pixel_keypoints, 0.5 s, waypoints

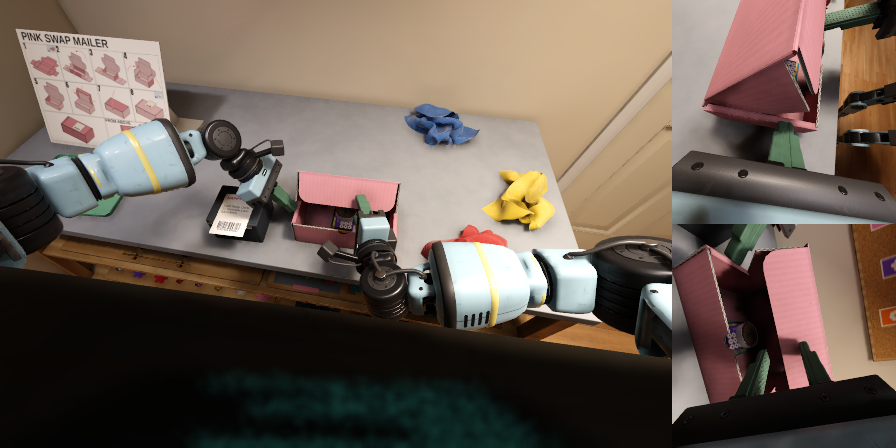R 50 -28 609, -12 -63 76, 4 -77 -63, 43. L -105 -41 682, 57 55 61, -19 81 -56, 0. Base. Head 8 55. Camera 613, 0 -57 -82

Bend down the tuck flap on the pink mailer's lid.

R527488249515496323519439359 L417425509453481509455471509 B500500500 E500500
